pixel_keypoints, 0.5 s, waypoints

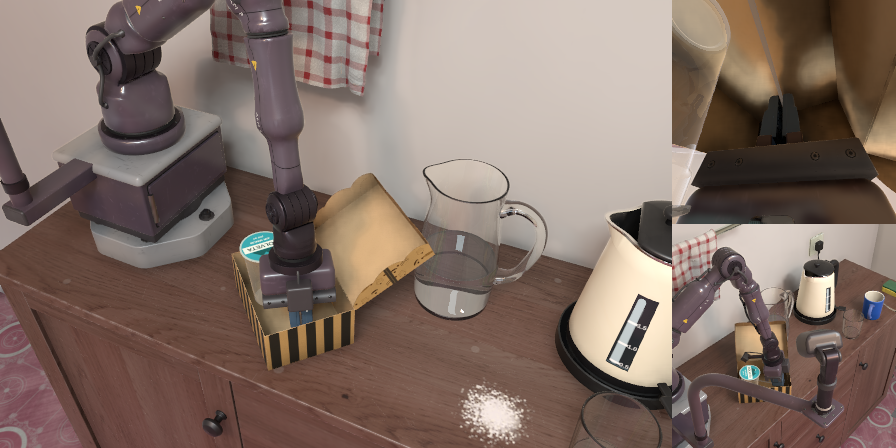R -48 137 808, 3 87 50, 99 -9 10, 3. Camera 1442, 0 -78 -63

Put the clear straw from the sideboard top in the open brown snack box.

R459544507452655506476650507
